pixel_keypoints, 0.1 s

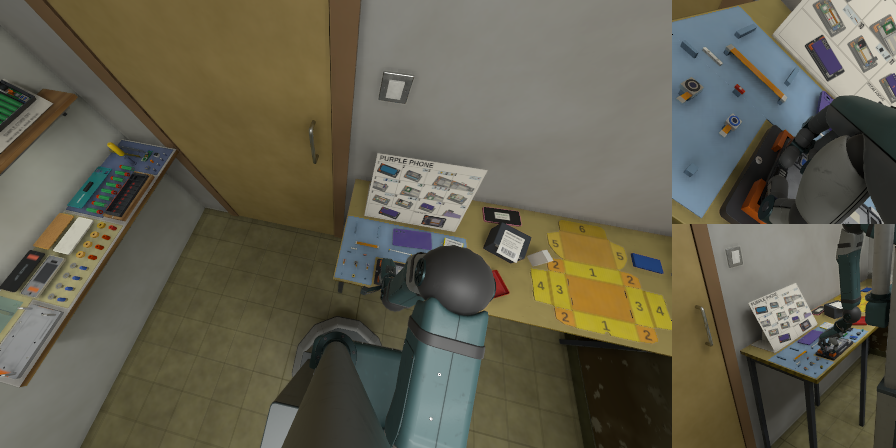R 184 195 886, 1 41 91, 24 -89 40, 5, tips 18 32 106, 19 59 108, 7 44 66. Base. Head 100 66. Camera 908, 0 -41 -91

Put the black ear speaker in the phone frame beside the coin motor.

R551561501545578498546565503t500497501i500502500m500500500 E499500
